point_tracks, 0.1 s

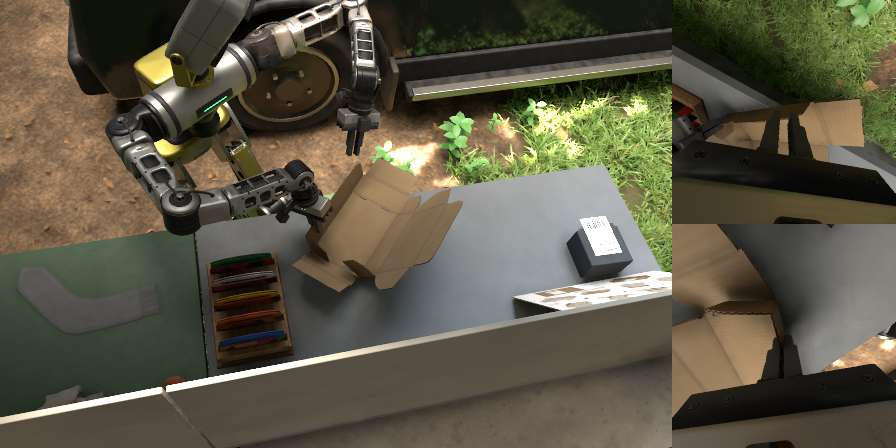R -51 8 1517, 19 60 77, -84 -30 45, 3. L 48 -207 1591, -13 84 52, 89 -13 43, 13. Base. Camera 2146, 5 -50 -87
0: (305.9, 197.8, 1.424)
1: (319.8, 227.4, 1.512)
2: (312.8, 224.8, 1.522)
10: (358.5, 110.0, 1.528)
11: (357.0, 149.6, 1.598)
12: (346.8, 150.4, 1.584)
base: (0.000, 0.000, 0.000)

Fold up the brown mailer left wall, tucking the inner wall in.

0: (306.2, 198.0, 1.425)
1: (319.5, 227.4, 1.514)
2: (313.2, 225.1, 1.523)
10: (361.0, 111.0, 1.547)
11: (356.8, 150.5, 1.614)
12: (348.6, 151.4, 1.597)
